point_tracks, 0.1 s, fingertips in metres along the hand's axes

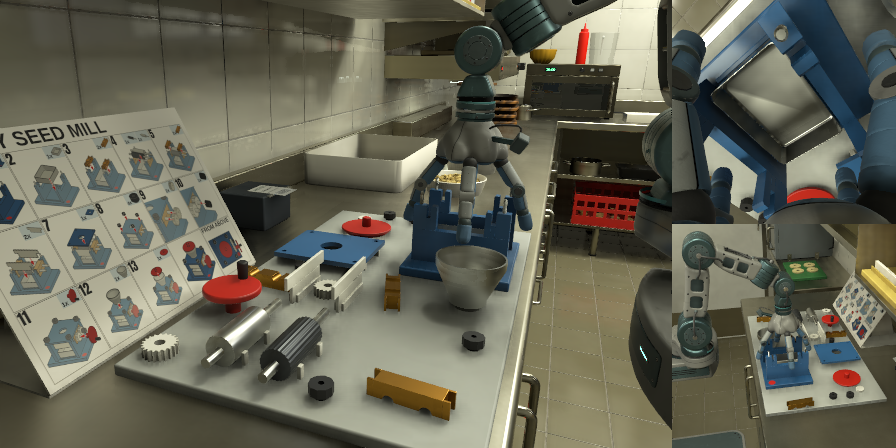R 216 -12 881, -1 96 30, -96 -9 26, 160, tips 0 -93 158, 94 0 157, 0 94 157, -94 0 158. Base. Camera 1199, 1 -95 -30
0: (471.3, 143.1, 0.846)
1: (522.7, 220.0, 0.858)
2: (411.0, 211.2, 0.904)
3 thumb: (0.000, -0.093, 0.158)
4 index: (0.094, 0.000, 0.157)
5 middle: (0.000, 0.094, 0.157)
6 ring: (-0.094, 0.000, 0.158)
base: (0.000, 0.000, 0.000)

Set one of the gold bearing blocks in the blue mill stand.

0: (471.9, 135.2, 0.842)
1: (518.3, 212.2, 0.857)
2: (416.0, 204.4, 0.899)
3 thumb: (0.000, -0.081, 0.158)
4 index: (0.081, 0.000, 0.157)
5 middle: (0.000, 0.081, 0.157)
6 ring: (-0.081, 0.000, 0.157)
